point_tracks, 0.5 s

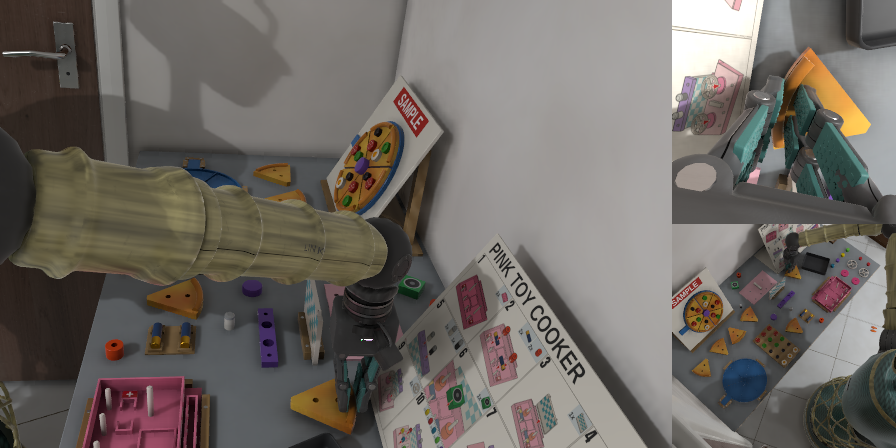R 22 233 887, -12 86 50, -99 -4 -15, 13. Camera 683, 11 -86 -50
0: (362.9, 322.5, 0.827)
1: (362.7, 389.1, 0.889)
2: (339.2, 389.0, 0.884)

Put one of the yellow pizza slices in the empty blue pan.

0: (365.1, 245.8, 0.794)
1: (363.7, 320.9, 0.856)
2: (341.9, 319.8, 0.853)
